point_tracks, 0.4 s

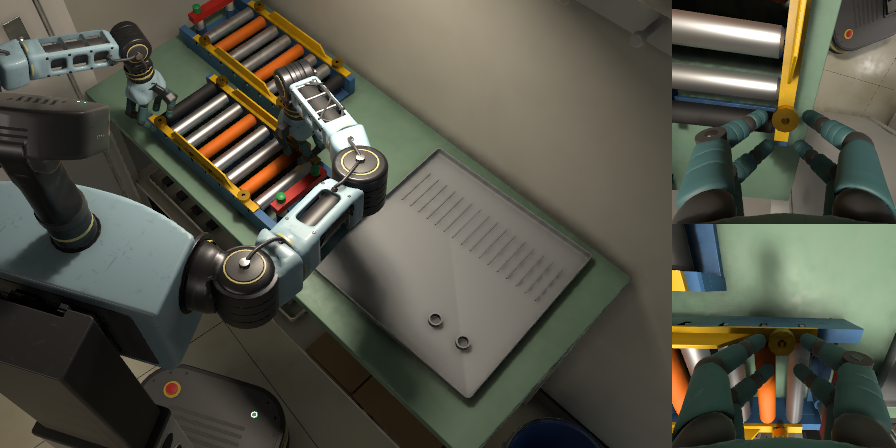R -79 -162 1492, 0 53 85, 73 58 -36, 35, tips 19 -26 131, 19 24 131, -19 18 129, -19 -19 130. L -414 -247 1543, 0 52 85, -62 67 -41, 35, tips 19 26 131, 19 -24 131, -19 -19 129, -19 19 129. Base. Camera 1264, 0 -53 -85
0: (296.7, 113.7, 1.391)
1: (290.3, 143.1, 1.502)
2: (308.0, 156.5, 1.483)
3: (0.019, -0.026, 0.131)
4: (0.019, 0.024, 0.131)
5: (-0.019, 0.018, 0.129)
6: (-0.019, -0.019, 0.130)
10: (141.5, 78.0, 1.440)
11: (145.5, 122.3, 1.531)
12: (162.9, 107.9, 1.554)
13: (0.019, 0.026, 0.131)
14: (0.019, -0.024, 0.131)
15: (-0.019, -0.019, 0.129)
16: (-0.019, 0.019, 0.129)
base: (0.000, 0.000, 0.000)

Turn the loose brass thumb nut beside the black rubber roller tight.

0: (302.6, 109.4, 1.398)
1: (296.6, 141.6, 1.506)
2: (312.4, 149.2, 1.495)
3: (0.019, -0.016, 0.131)
4: (0.019, 0.020, 0.131)
5: (-0.019, 0.019, 0.131)
6: (-0.019, -0.018, 0.131)
10: (147.3, 81.4, 1.435)
11: (154.4, 124.6, 1.527)
12: (164.7, 112.2, 1.547)
13: (0.019, 0.016, 0.131)
14: (0.019, -0.020, 0.131)
15: (-0.019, -0.019, 0.131)
16: (-0.019, 0.019, 0.131)
